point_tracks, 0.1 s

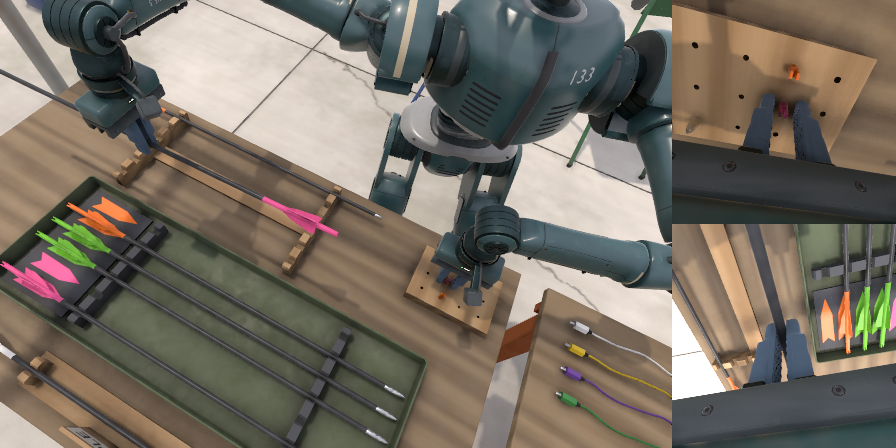R -319 -136 623, -8 50 86, -46 75 -47, 7. L 225 112 740, -9 50 86, -88 -44 16, 20. Base. Camera 1517, 9 -49 -87
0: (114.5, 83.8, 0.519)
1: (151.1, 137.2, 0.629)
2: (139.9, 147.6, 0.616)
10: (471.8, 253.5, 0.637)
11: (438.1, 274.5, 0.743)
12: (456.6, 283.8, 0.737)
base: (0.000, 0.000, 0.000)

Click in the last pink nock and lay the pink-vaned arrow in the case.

0: (114.5, 83.6, 0.519)
1: (149.7, 138.4, 0.627)
2: (141.3, 146.1, 0.618)
10: (471.9, 253.4, 0.637)
11: (442.7, 276.8, 0.742)
12: (452.0, 281.4, 0.739)
